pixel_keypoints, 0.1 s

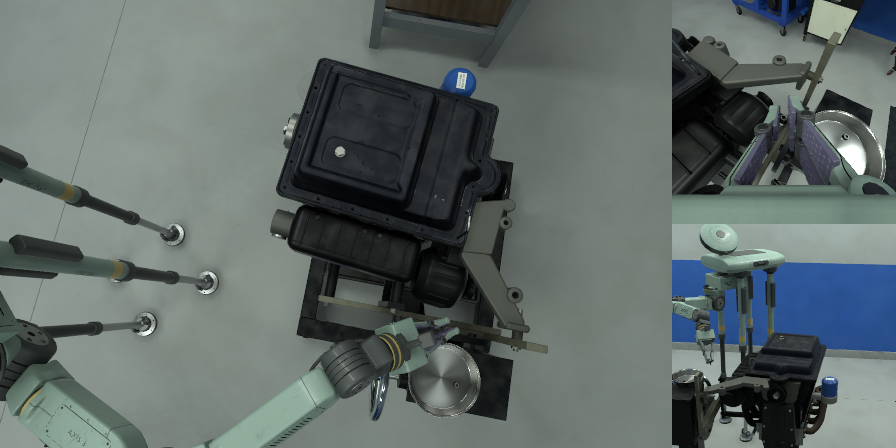R 208 203 872, 77 -11 63, 32 92 -22, 9. Camera 1885, 0 -17 -99

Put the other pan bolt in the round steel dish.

R575700512615676511617694512
